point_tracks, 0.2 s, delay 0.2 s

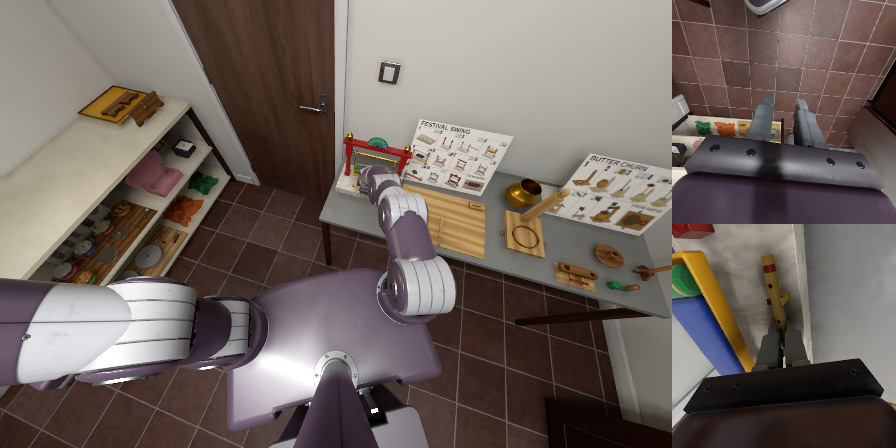R 154 -175 1125, 11 10 99, -28 96 -7, 11. L -485 282 494, -1 46 89, -38 82 -43, 30. Base. Camera 981, 0 -46 -89
0: (366.4, 181.3, 1.006)
1: (366.6, 185.3, 1.126)
2: (364.9, 191.1, 1.124)
10: (55.6, 353.7, 0.388)
11: (106.1, 362.8, 0.484)
12: (124.2, 338.9, 0.505)
base: (0.000, 0.000, 0.000)

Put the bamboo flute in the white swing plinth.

0: (366.3, 181.3, 1.006)
1: (366.9, 183.9, 1.127)
2: (364.4, 192.5, 1.123)
10: (55.5, 353.8, 0.388)
11: (106.1, 362.9, 0.484)
12: (124.2, 338.9, 0.505)
